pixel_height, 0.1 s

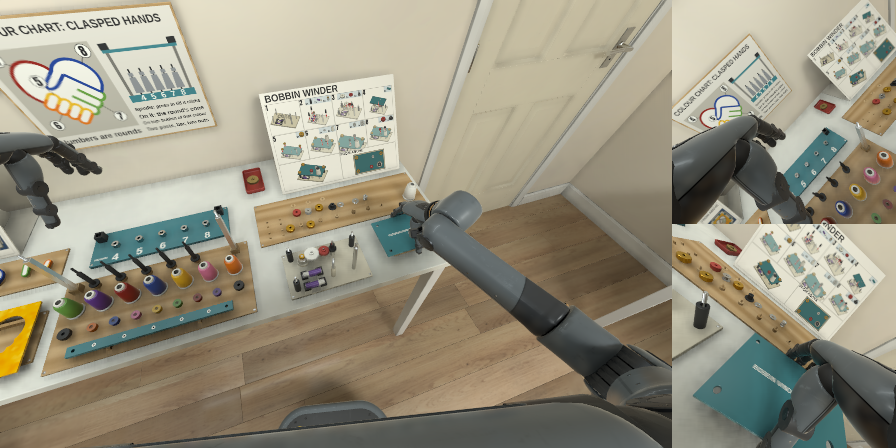R 201 619 457, 0 100 0, -31 0 95, 96, tips 16 -18 119, 30 112 120, 6 110 122, -18 111 119. L -435 321 318, -1 100 0, 9 0 -100, 96, tips 17 13 122, 29 -106 123, 6 -107 125, -18 -107 121. Base. Head -5 52. Camera 644, 0 79 62, 100 0 0

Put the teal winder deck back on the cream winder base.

R408226045500500500500t500511503i500488504m500498501r500497501 L069191324 B500500500 E499500
